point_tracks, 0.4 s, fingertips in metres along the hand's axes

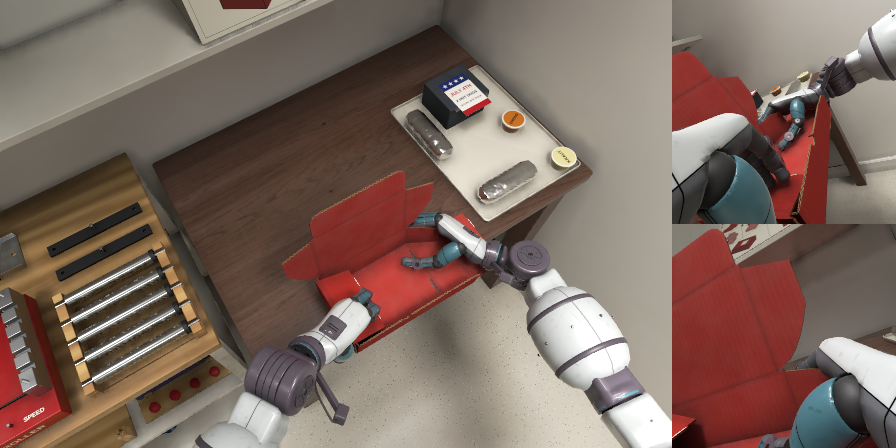R 154 56 1074, -87 35 34, -34 -94 8, 35, tips 31 34 152, 29 92 155, 6 89 154. L 42 209 941, 22 30 93, -51 85 -15, 56, tips 22 -20 153, 29 -95 155, 6 -98 154. Base. Camera 1754, -5 -46 -89
0: (456.7, 230.0, 1.033)
1: (409.1, 260.4, 1.072)
2: (400.2, 236.8, 1.077)
3 thumb: (0.031, 0.034, 0.152)
4 index: (0.029, 0.092, 0.155)
5 middle: (0.006, 0.089, 0.154)
10: (344.6, 324.6, 0.829)
11: (346.8, 348.3, 0.935)
12: (366.7, 313.6, 0.947)
13 thumb: (0.022, -0.020, 0.153)
14 index: (0.029, -0.095, 0.155)
15 middle: (0.006, -0.098, 0.154)
base: (0.000, 0.000, 0.000)

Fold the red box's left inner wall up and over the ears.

0: (455.7, 232.2, 1.037)
1: (409.3, 264.8, 1.076)
2: (398.6, 236.5, 1.081)
3 thumb: (0.021, 0.023, 0.153)
4 index: (0.030, 0.090, 0.155)
5 middle: (0.006, 0.088, 0.154)
10: (342.9, 311.0, 0.847)
11: (339.3, 339.8, 0.950)
12: (362.3, 303.5, 0.968)
13 thumb: (0.022, -0.016, 0.153)
14 index: (0.029, -0.099, 0.155)
15 middle: (0.005, -0.100, 0.155)
